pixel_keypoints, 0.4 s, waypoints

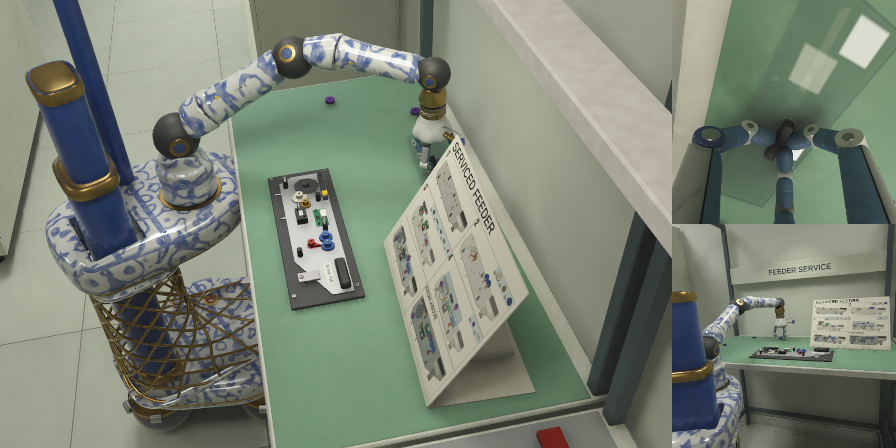R 230 -141 1755, 7 74 67, -99 12 -3, 12, tips 0 -18 132, 9 7 131, -10 7 131. Base. Camera 1093, -7 -74 -67

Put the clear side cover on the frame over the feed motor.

R595348499598410499589411499t500505498i497496498m503497498 B500500500
